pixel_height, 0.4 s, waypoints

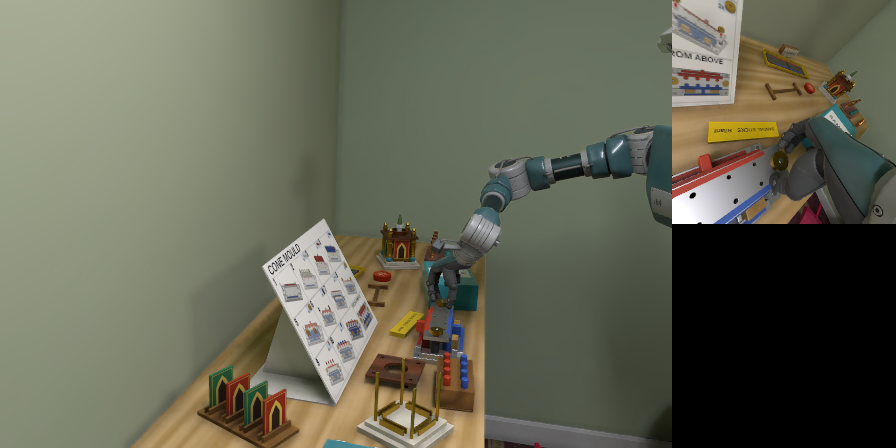R 281 536 1434, 0 100 0, -42 0 91, 39, tips 15 20 124, 24 73 125, 6 73 125, -10 39 63, -21 39 57. Base. Camera 617, 1 24 97, 100 -3 0

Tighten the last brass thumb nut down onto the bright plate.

R441299082500480500499t500500500i500500500m500500500r500501502l500500502 B500500500
